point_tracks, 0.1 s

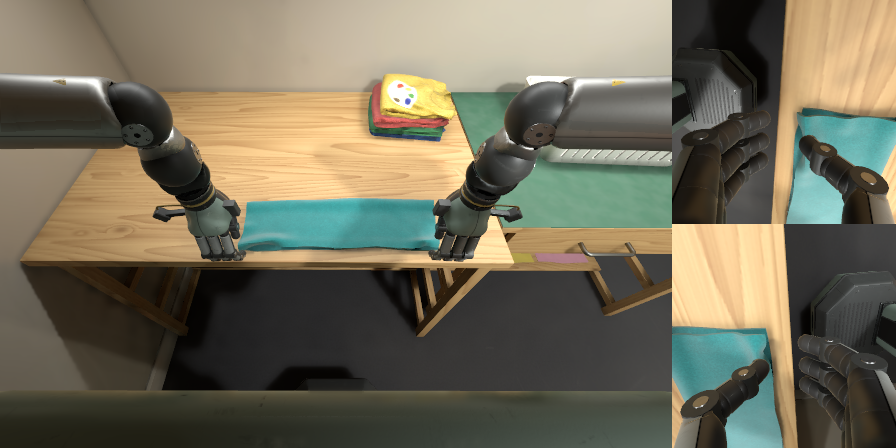R 224 40 610, -8 57 82, -1 82 -57, 28, tips 0 -23 145, 23 22 147, 0 22 146, -23 22 147. L -218 40 609, 8 57 82, 0 -82 57, 28, tips 0 24 145, 23 -22 147, 0 -22 147, -23 -22 146. Base. Head 0 55. Camera 595, 0 -57 -82
0: (467.4, 206.8, 0.512)
1: (439.1, 232.4, 0.624)
2: (443.8, 251.8, 0.596)
3: (0.000, -0.023, 0.145)
4: (0.023, 0.022, 0.147)
5: (0.000, 0.022, 0.146)
6: (-0.023, 0.022, 0.147)
10: (206.1, 207.0, 0.511)
11: (233.7, 232.3, 0.623)
12: (228.9, 251.9, 0.596)
13: (0.000, 0.024, 0.145)
14: (0.023, -0.022, 0.147)
15: (0.000, -0.022, 0.147)
16: (-0.023, -0.022, 0.146)
base: (0.000, 0.000, 0.000)
head: (0.001, 0.960)

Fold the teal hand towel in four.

0: (469.1, 206.7, 0.510)
1: (440.4, 232.2, 0.622)
2: (445.2, 252.1, 0.594)
10: (206.2, 205.2, 0.512)
11: (234.4, 230.8, 0.624)
12: (228.2, 250.9, 0.596)
head: (0.001, 0.958)
